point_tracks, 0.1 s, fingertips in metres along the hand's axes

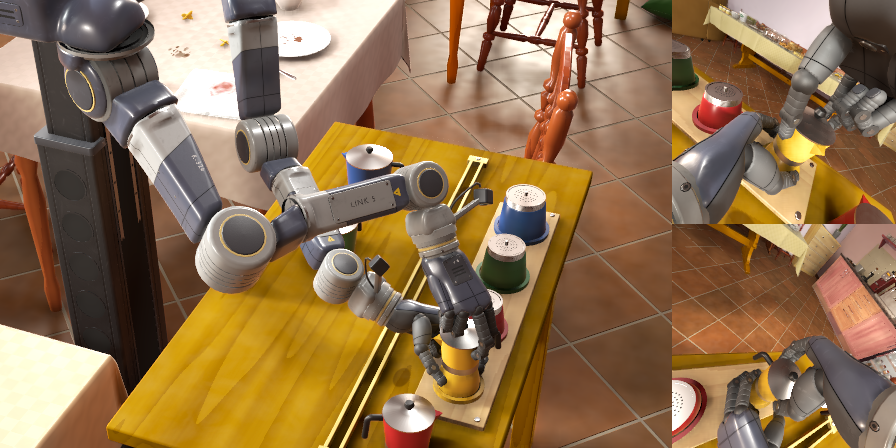R 191 165 1562, 0 81 59, 53 50 -69, 56, tips 6 12 124, 25 81 126, 7 84 125, -10 43 56, -22 42 51. L 187 223 1601, 37 85 -37, -90 25 -35, 49, tips 14 -16 124, 25 -77 126, 8 -83 126, -10 -41 59, -21 -40 53. Base. Camera 1159, 0 -81 -59
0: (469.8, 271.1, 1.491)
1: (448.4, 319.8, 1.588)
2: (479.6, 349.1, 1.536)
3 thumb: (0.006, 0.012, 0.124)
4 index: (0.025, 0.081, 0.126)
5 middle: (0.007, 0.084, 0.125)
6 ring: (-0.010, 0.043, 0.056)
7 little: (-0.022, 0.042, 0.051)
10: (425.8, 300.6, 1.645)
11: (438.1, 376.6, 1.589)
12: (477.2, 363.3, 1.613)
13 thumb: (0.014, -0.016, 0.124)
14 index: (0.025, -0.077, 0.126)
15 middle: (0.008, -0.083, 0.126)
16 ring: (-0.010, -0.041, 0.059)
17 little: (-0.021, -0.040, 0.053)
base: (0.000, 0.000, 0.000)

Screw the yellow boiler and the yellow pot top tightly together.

0: (468.5, 270.9, 1.489)
1: (447.8, 323.3, 1.579)
2: (477.2, 344.7, 1.542)
3 thumb: (0.023, 0.057, 0.111)
4 index: (0.021, 0.058, 0.121)
5 middle: (0.006, 0.060, 0.119)
7 little: (-0.021, 0.042, 0.052)
10: (425.0, 300.2, 1.646)
11: (442.0, 374.6, 1.592)
12: (472.6, 364.0, 1.611)
13 thumb: (0.019, -0.059, 0.109)
14 index: (0.022, -0.054, 0.119)
15 middle: (0.006, -0.059, 0.119)
16 ring: (-0.010, -0.041, 0.057)
17 little: (-0.021, -0.040, 0.052)
